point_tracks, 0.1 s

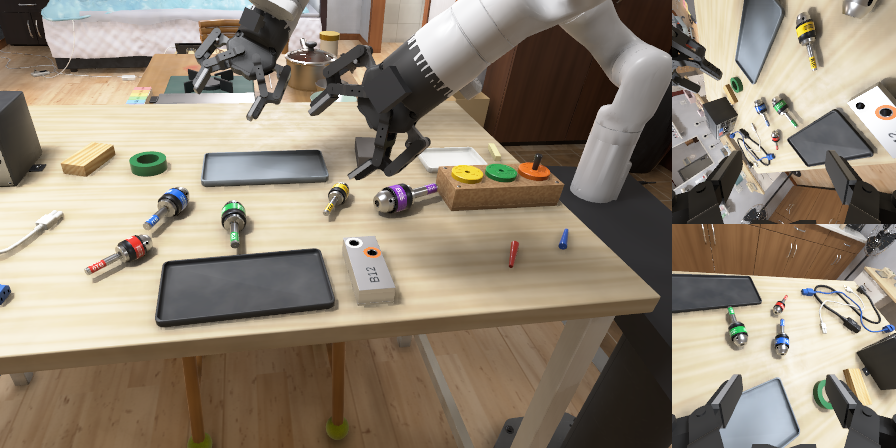R -172 -196 747, -46 88 -15, -89 -46 -2, 85. L 3 -103 583, -70 46 54, 52 85 -4, 85. Camera 413, 5 -83 -56
0: (261.8, 35.3, 0.765)
1: (255.1, 113.8, 0.748)
2: (195.3, 82.3, 0.746)
10: (415.8, 77.2, 0.517)
11: (360.4, 175.0, 0.580)
12: (315.4, 102.3, 0.585)

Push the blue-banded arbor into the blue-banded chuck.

done
